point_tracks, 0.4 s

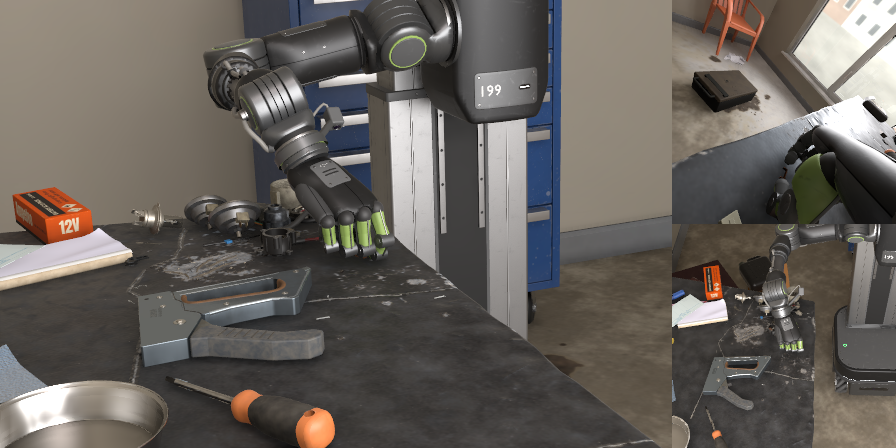R 28 41 1320, 12 93 34, 64 20 -74, 13, tips 18 31 97, 21 71 98, 7 50 71, -12 46 64, -26 44 58. Camera 429, -5 -95 -30
0: (347.4, 161.3, 1.279)
1: (349.7, 255.0, 1.333)
2: (368.1, 261.2, 1.308)
3: (0.018, 0.031, 0.097)
4: (0.021, 0.071, 0.098)
5: (0.007, 0.050, 0.071)
6: (-0.012, 0.046, 0.064)
7: (-0.026, 0.044, 0.058)

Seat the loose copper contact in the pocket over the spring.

0: (346.8, 162.0, 1.279)
1: (350.5, 256.1, 1.331)
2: (366.0, 261.4, 1.310)
3: (0.018, 0.034, 0.097)
4: (0.021, 0.066, 0.097)
6: (-0.012, 0.046, 0.063)
